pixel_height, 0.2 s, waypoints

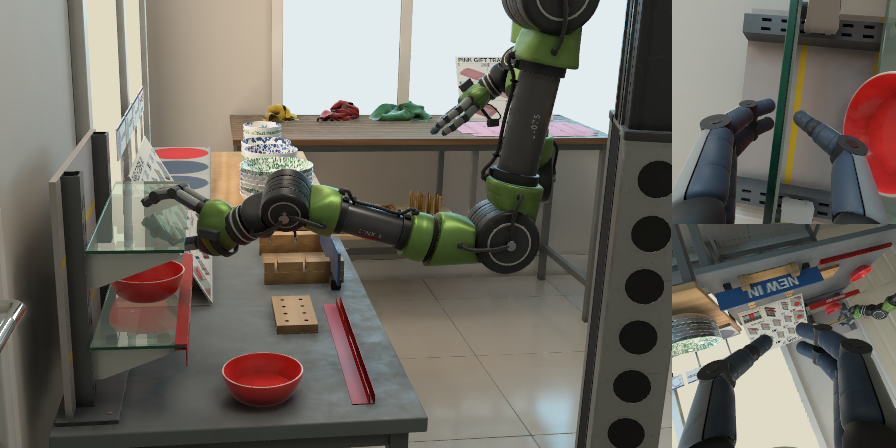R 249 330 1982, -72 54 -43, 31 -30 -90, 25, tips 0 -22 145, 12 21 146, -12 20 146. L -287 373 1346, -94 -12 32, -11 99 2, 20, tips 0 19 145, 12 -18 147, -12 -18 147. Base. Camera 591, 1 28 96, 100 -2 0

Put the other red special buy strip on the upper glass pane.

R429137242505485496501t500500500i500500500m500500500 L183211218500500500501t500500500i500500500m500500500 B500500500
